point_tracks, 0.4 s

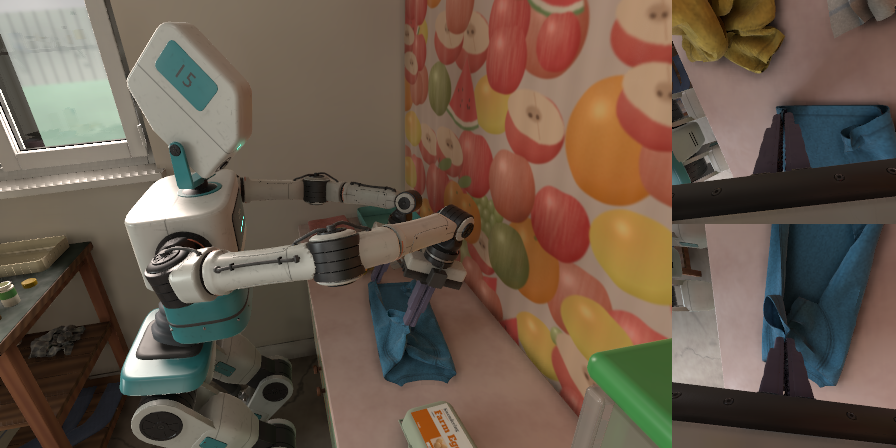R 174 222 914, -28 87 41, 96 25 12, 3. L 122 161 1190, -31 86 40, 95 27 15, 5. Base. Camera 701, -8 -90 -43
0: (428.6, 276.2, 0.865)
1: (404.9, 317.0, 0.912)
2: (414.0, 319.2, 0.915)
10: (389.7, 242.7, 1.142)
11: (379.0, 277.0, 1.192)
12: (371.5, 274.9, 1.188)
base: (0.000, 0.000, 0.000)

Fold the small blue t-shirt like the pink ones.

0: (442.6, 287.1, 0.876)
1: (416.9, 325.9, 0.925)
2: (424.8, 328.2, 0.927)
10: (394.2, 245.7, 1.146)
11: (382.0, 279.5, 1.196)
12: (374.2, 277.1, 1.192)
